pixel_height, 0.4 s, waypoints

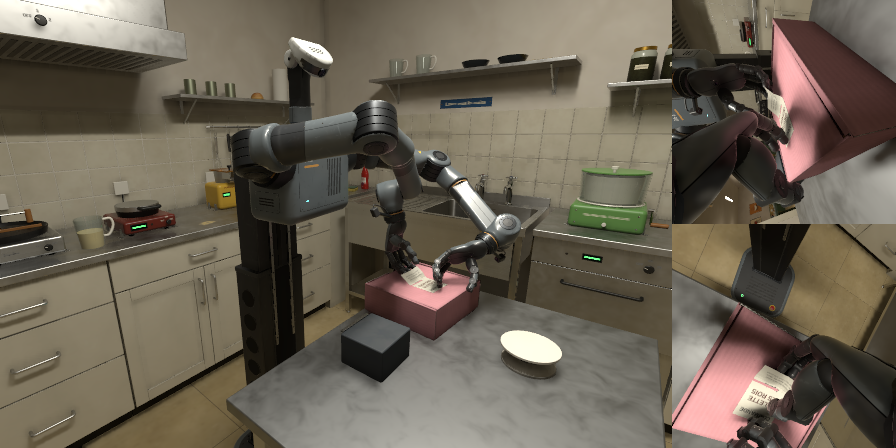R 213 387 957, 53 62 -58, -30 78 56, 42, tips 17 19 124, 26 76 125, 6 79 124, -15 74 121. L 317 408 869, -37 61 -70, 89 1 -46, 60, tips 17 -9 123, 27 -86 124, 6 -85 124, -16 -85 121. Base. Camera 512, 0 26 97, 100 1 0

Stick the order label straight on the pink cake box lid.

R409264126501500500497t500500500i500499500m500495501r500500500 L454285099499499498496t500500500i499508501m500501500r500500500 B500500500
